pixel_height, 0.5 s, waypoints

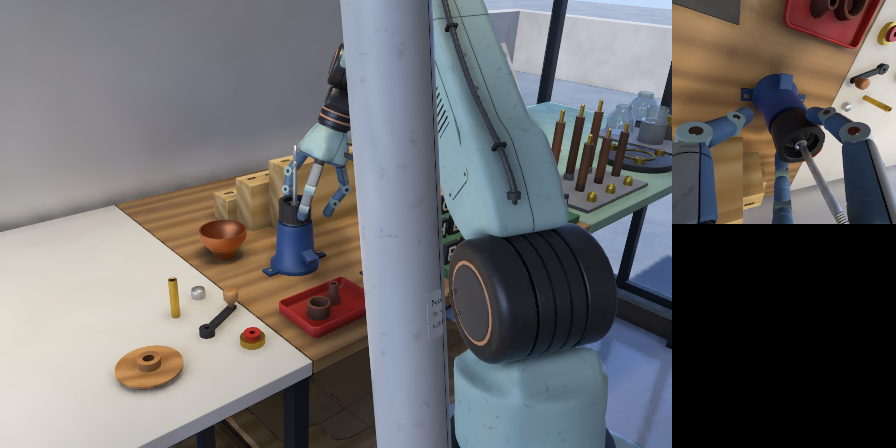R -43 435 1023, -31 94 -13, -87 -34 -37, 66, tips 0 -47 147, 36 17 150, -33 16 150. Base. Camera 552, 1 42 91, 100 -3 0

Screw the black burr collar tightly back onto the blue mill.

R302210114500620500485t500500500i482496497m517495497 B500500500
